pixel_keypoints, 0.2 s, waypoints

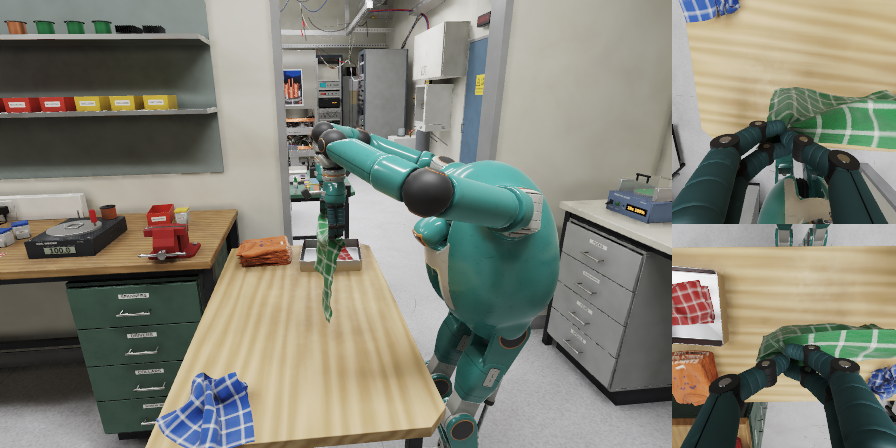R -34 -49 1220, 2 95 31, 14 31 -94, 0, tips 0 -3 141, 12 9 145, -12 5 144. L -3 28 999, 2 94 33, -12 -32 94, 0, tips 0 5 142, 12 -7 144, -12 3 140. Base. Camera 668, -2 -95 -32

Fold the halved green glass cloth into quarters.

R488420500488474501489477501t500520488i500478489m500482490 L497448500497513500498517500t500477484i500520490m500509495
